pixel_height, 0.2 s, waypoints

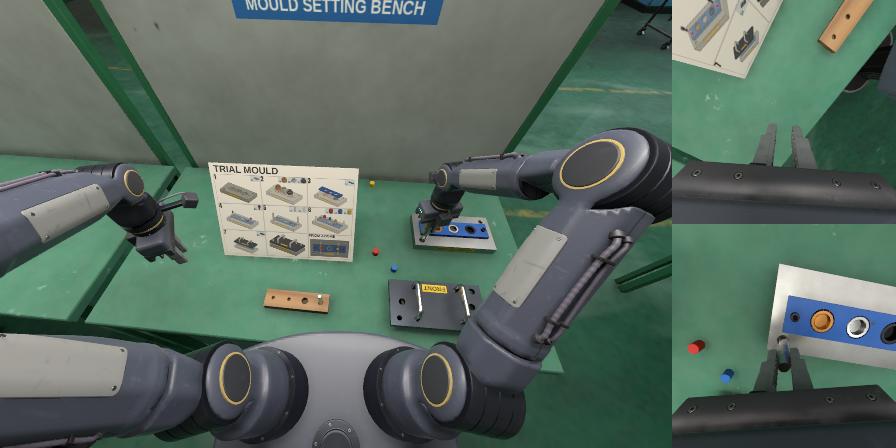R 287 638 435, 0 100 0, 98 0 19, 15. L -360 509 278, 0 100 0, 38 0 -92, 18. Base. Head 0 54. Camera 730, 0 81 58, 100 0 0

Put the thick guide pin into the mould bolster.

R427229088500500501486 B500500500 E499499
